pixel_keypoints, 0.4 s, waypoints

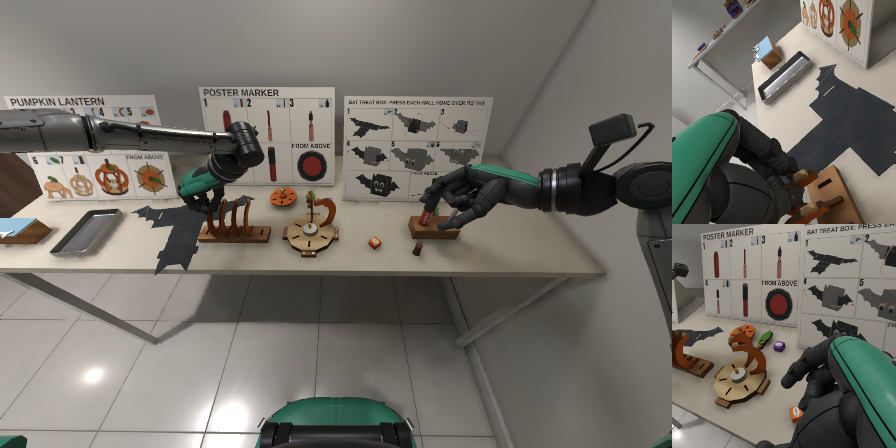R 173 -24 387, -75 53 40, -17 -73 66, 34, tips 15 13 124, 15 81 125, 7 43 74, -10 40 66, -22 39 59. L -309 -42 549, -20 67 72, 98 14 15, 0, tips 16 -39 124, 24 -52 126, 3 -53 125, -10 -41 58, -21 -37 54. Base. Head 0 40. Camera 487, 0 -68 -74

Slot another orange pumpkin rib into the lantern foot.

R671413500607496496590461504t500500500i500500500m500500500r500500500l500500500 L361408493377472494368470494t502469485i494519491m502514492r500500500l501500500 B500500500 E501500
